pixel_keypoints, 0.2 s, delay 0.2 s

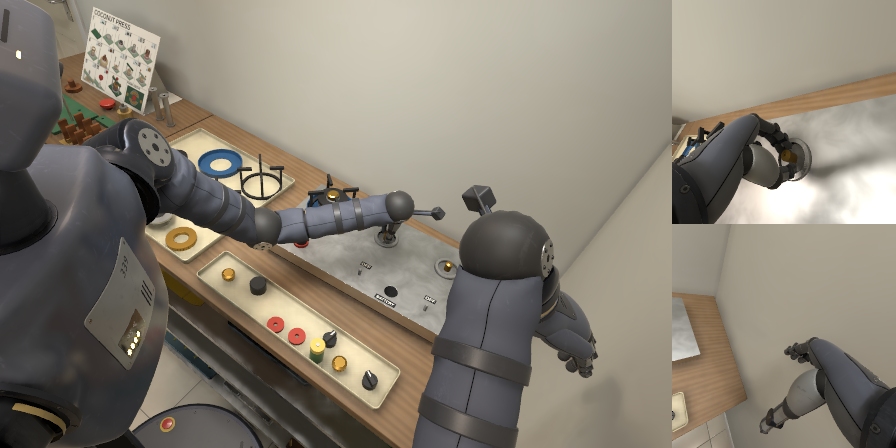R 230 153 499, -9 70 71, 99 2 11, 96, tips 15 -12 123, 21 106 124, 4 106 125, -13 107 122, -28 104 102. L 144 26 1106, -8 70 70, -5 70 -71, 21, tips 15 -29 124, 23 -64 125, 6 -65 126, -10 -40 66, -21 -39 60. Base. Camera 871, 9 -70 -71

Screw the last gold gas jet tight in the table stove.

R727596500 L558465500551517507550509493t500493500i500507500m500509500r500500500l501500500 B500500500
